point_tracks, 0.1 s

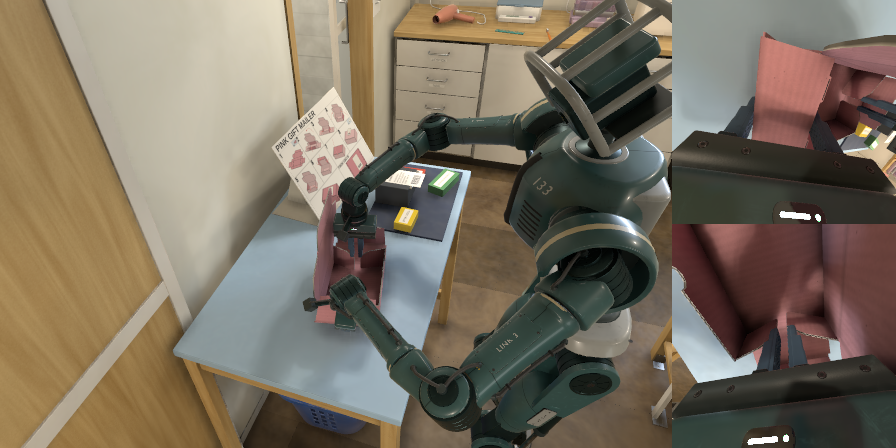R 56 77 1365, 6 75 65, -99 -5 15, 11. L 30 217 1199, 2 36 93, 14 -92 36, 66. Base. Camera 1019, -6 -76 -65
0: (353.8, 218.0, 1.286)
1: (361.0, 251.2, 1.362)
2: (349.7, 250.5, 1.367)
10: (347.1, 301.3, 1.087)
11: (349.4, 294.6, 1.214)
12: (344.9, 329.5, 1.183)
base: (0.000, 0.000, 0.000)

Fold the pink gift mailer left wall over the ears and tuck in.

0: (354.0, 219.0, 1.289)
1: (361.4, 252.1, 1.365)
2: (350.1, 251.5, 1.370)
10: (352.0, 291.6, 1.106)
11: (349.0, 299.7, 1.226)
12: (344.6, 328.1, 1.183)
